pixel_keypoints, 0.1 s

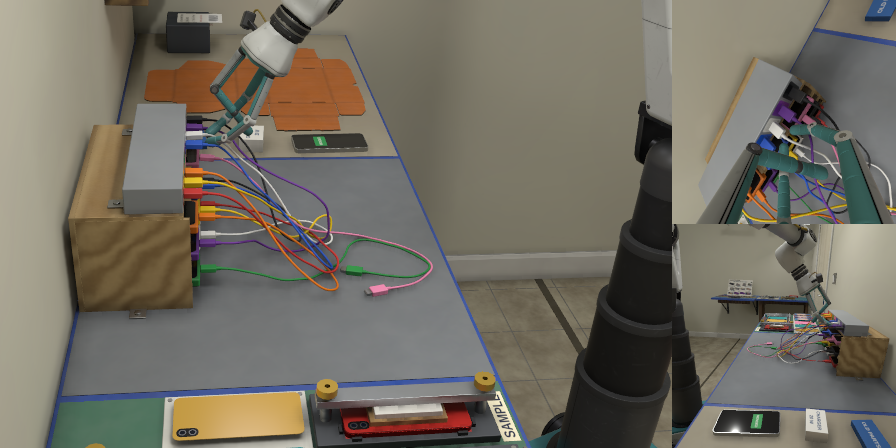R -205 -145 1352, -63 71 33, 77 49 40, 46, tips 0 53 154, 16 8 200, -15 9 200. Base. Camera 1596, 5 -86 -50

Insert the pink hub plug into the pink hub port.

R419263495355331494393368496i500500500m500500500
